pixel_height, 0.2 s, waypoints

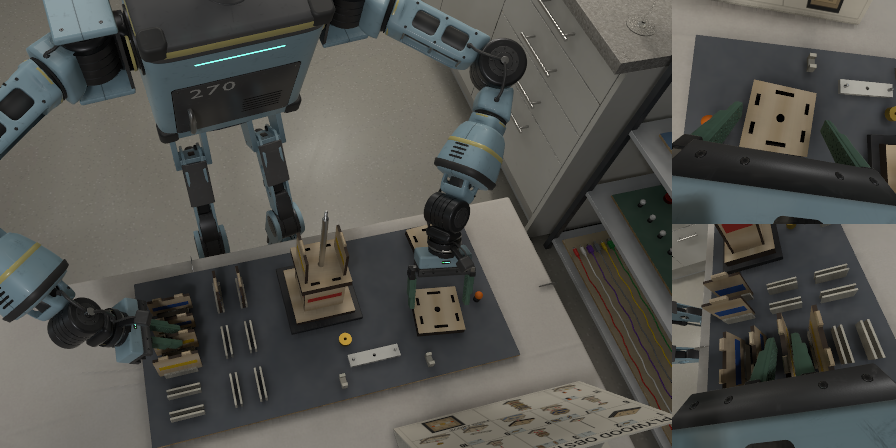R -245 1158 454, 66 73 19, 27 0 -96, 22. L 301 1184 562, 5 84 -54, -99 -1 -11, 110. Base. Camera 1250, 6 84 53, 100 -7 0

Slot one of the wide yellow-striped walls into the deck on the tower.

R173336092500500500478 L438299066 B500500500
